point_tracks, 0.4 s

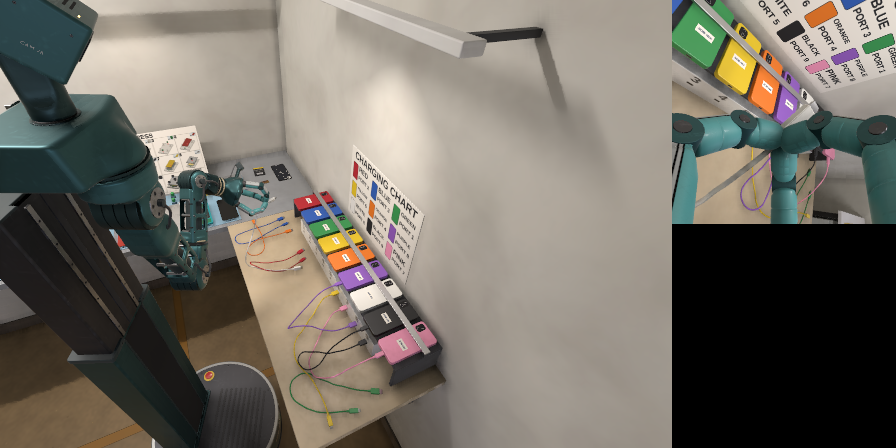R -224 -72 1093, 89 29 35, 29 24 -93, 0, tips 0 -9 137, 5 3 135, -9 5 137. Base. Camera 1016, 3 -74 -67
0: (231.2, 189.5, 1.051)
1: (267.1, 200.7, 1.102)
2: (267.7, 201.8, 1.084)
3: (0.000, -0.009, 0.137)
4: (0.005, 0.003, 0.135)
5: (-0.009, 0.005, 0.137)
base: (0.000, 0.000, 0.000)

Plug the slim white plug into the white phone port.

0: (225.5, 176.2, 1.001)
1: (264.9, 186.6, 1.022)
2: (263.2, 187.6, 0.997)
3: (0.000, 0.007, 0.125)
4: (-0.011, -0.007, 0.119)
5: (0.011, -0.007, 0.119)
